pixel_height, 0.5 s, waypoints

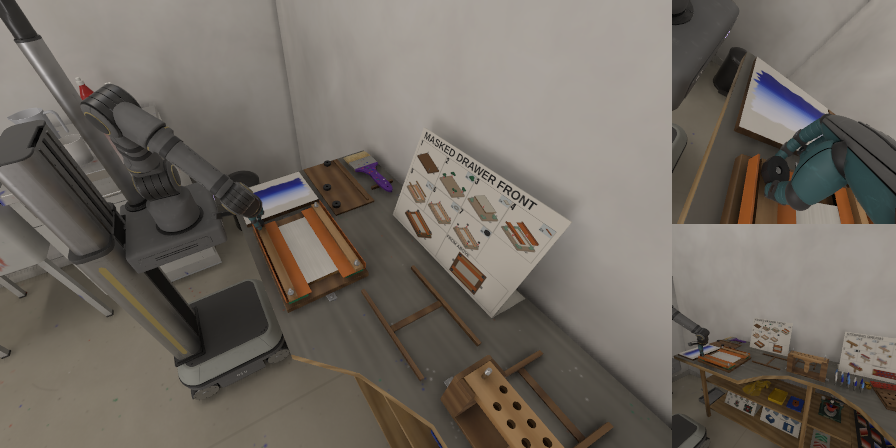R -270 644 661, 0 100 0, 1 0 100, 13, tips 8 22 104, 15 56 106, 5 38 53. Base. Camera 703, -4 71 71, 100 5 0

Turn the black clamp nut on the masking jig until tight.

R258221061500468500508t501493500i499507500m500500502
